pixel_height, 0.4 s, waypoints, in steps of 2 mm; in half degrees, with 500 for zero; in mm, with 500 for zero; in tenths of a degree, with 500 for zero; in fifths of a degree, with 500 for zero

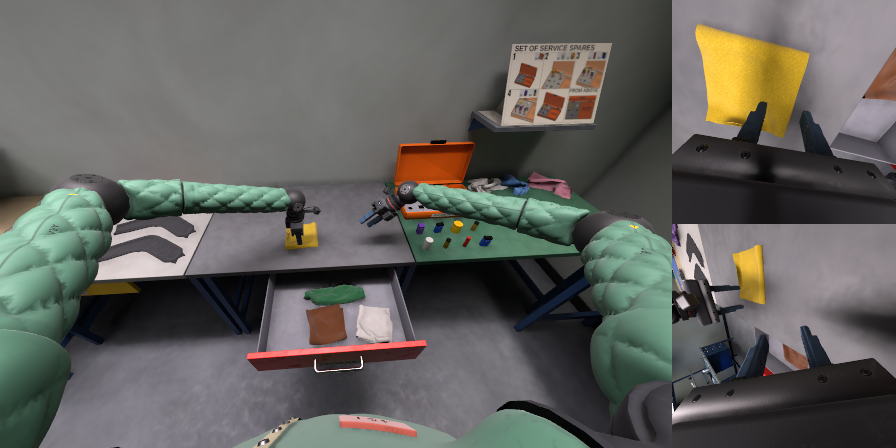R 126 652 671, -71 70 -5, 66 68 32, 46. L -158 722 652, -1 100 4, 12 4 -99, 47. Base. Head -5 44. Camera 1580, 0 70 71, 100 0 0

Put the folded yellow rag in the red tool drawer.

R365221464 L300243406 B500500500 E499500
